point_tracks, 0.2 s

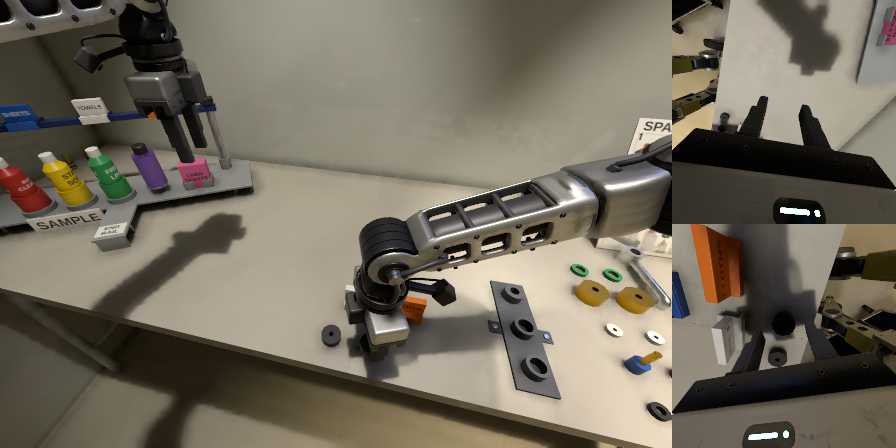R 60 186 447, 0 74 67, 17 66 -73, 56. L -244 -130 455, 0 74 67, 2 -67 74, 44. Base. Head 0 42. Camera 485, 0 -74 -67
0: (378.7, 293.4, 0.367)
1: (365.1, 313.5, 0.475)
2: (377.4, 357.6, 0.419)
10: (161.0, 66.8, 0.374)
11: (199.5, 138.4, 0.479)
12: (183.5, 155.8, 0.431)
base: (0.000, 0.000, 0.000)
head: (-0.002, 0.733)

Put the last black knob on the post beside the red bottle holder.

0: (377.6, 299.0, 0.376)
1: (364.5, 317.5, 0.484)
2: (376.5, 361.2, 0.428)
10: (161.1, 66.8, 0.374)
11: (199.5, 138.4, 0.479)
12: (183.5, 155.8, 0.431)
